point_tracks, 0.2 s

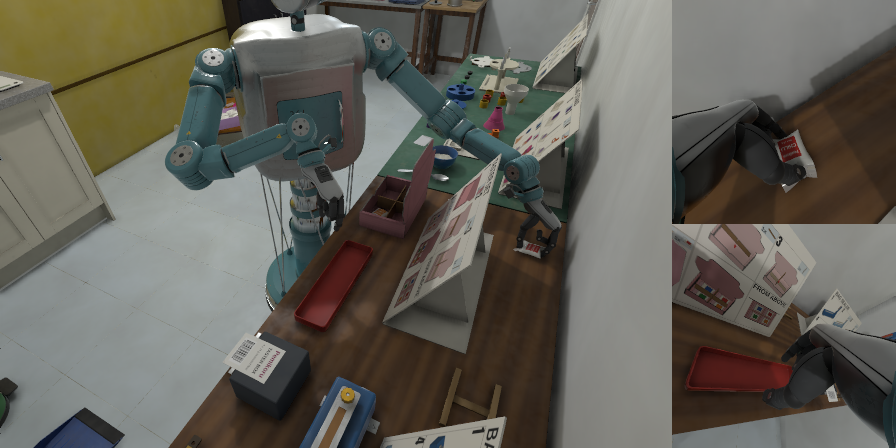R -16 -12 947, -2 82 57, 52 50 -69, 34, tips 15 13 124, 15 80 125, 6 44 74. L 545 69 1065, -17 90 40, -83 -35 44, 30, tips 15 -12 124, 15 -70 125, 6 -44 71. Base. Camera 772, -2 -76 -65
0: (329.2, 174.6, 0.878)
1: (323.0, 212.9, 0.966)
2: (334.2, 223.7, 0.928)
3: (0.015, 0.013, 0.124)
4: (0.015, 0.080, 0.125)
5: (0.006, 0.044, 0.074)
10: (550.3, 208.0, 1.017)
11: (523.6, 244.5, 1.076)
12: (542.6, 251.4, 1.054)
13: (0.015, -0.012, 0.124)
14: (0.015, -0.070, 0.125)
15: (0.006, -0.044, 0.071)
base: (0.000, 0.000, 0.000)

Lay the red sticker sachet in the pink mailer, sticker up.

0: (329.3, 174.7, 0.878)
1: (323.1, 213.0, 0.966)
2: (334.2, 223.8, 0.928)
10: (553.4, 201.0, 1.002)
11: (528.9, 239.4, 1.058)
12: (542.4, 244.2, 1.042)
13: (0.015, -0.015, 0.125)
14: (0.016, -0.067, 0.125)
